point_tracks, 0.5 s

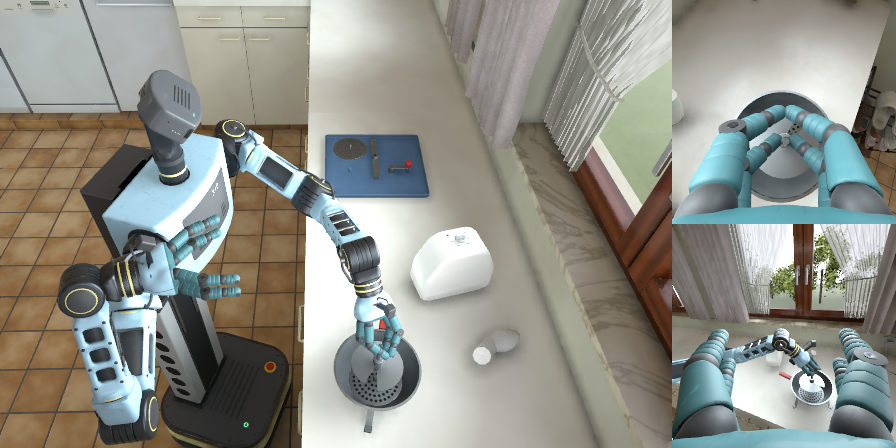R -194 54 849, 92 -23 32, 38 73 -57, 112, tips 19 -66 131, 19 66 131, -19 66 131, -19 -66 131. L 105 274 1087, 24 95 18, -89 29 -34, 0, tips 19 8 131, 19 -5 131, -19 -9 132, -19 13 131. Base. Camera 2124, 1 -68 -73
0: (148.1, 272.6, 0.811)
1: (212.0, 226.3, 0.887)
2: (231.2, 285.3, 0.812)
3: (0.019, -0.066, 0.131)
4: (0.019, 0.066, 0.131)
5: (-0.019, 0.066, 0.131)
6: (-0.019, -0.066, 0.131)
10: (370.4, 297.7, 1.065)
11: (379.1, 350.3, 1.083)
12: (387.0, 346.8, 1.090)
13: (0.019, 0.008, 0.131)
14: (0.019, -0.005, 0.131)
15: (-0.019, -0.009, 0.132)
16: (-0.019, 0.013, 0.131)
base: (0.000, 0.000, 0.000)

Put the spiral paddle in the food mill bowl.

0: (148.1, 272.6, 0.811)
1: (212.1, 226.3, 0.887)
2: (231.2, 285.3, 0.812)
10: (368.4, 311.9, 1.103)
11: (376.9, 362.1, 1.124)
12: (384.6, 358.6, 1.130)
13: (0.019, 0.006, 0.130)
14: (0.019, -0.002, 0.129)
15: (-0.019, -0.003, 0.129)
16: (-0.019, 0.007, 0.129)
